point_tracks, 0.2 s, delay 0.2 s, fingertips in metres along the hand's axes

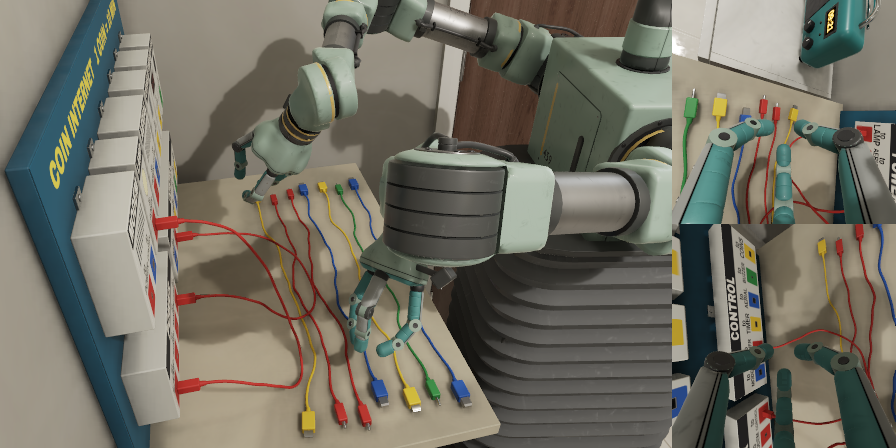R -139 -68 895, -54 46 70, 69 72 5, 28, tips 0 -22 147, 19 11 147, -19 11 146. L 43 155 725, -34 94 -1, -40 -16 -90, 27, tips 0 22 147, 19 -11 146, -18 -11 147. Base. Camera 1504, 0 -81 -58
0: (285.0, 140.2, 0.811)
1: (240.2, 171.2, 0.894)
2: (260.5, 192.4, 0.897)
3 thumb: (0.000, -0.022, 0.147)
4 index: (0.019, 0.011, 0.147)
5 middle: (-0.019, 0.011, 0.146)
10: (397.9, 254.9, 0.726)
11: (360.7, 340.1, 0.703)
12: (373.1, 338.9, 0.746)
13 thumb: (0.000, 0.022, 0.147)
14 index: (0.019, -0.011, 0.146)
15 middle: (-0.018, -0.011, 0.147)
base: (0.000, 0.000, 0.000)

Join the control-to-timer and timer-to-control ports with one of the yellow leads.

0: (284.4, 141.8, 0.807)
1: (239.4, 172.6, 0.890)
2: (259.9, 193.9, 0.893)
10: (397.5, 257.6, 0.723)
11: (360.2, 343.3, 0.701)
12: (372.7, 341.7, 0.744)
14 index: (0.019, -0.010, 0.146)
15 middle: (-0.019, -0.011, 0.147)
base: (-0.005, 0.045, -0.133)
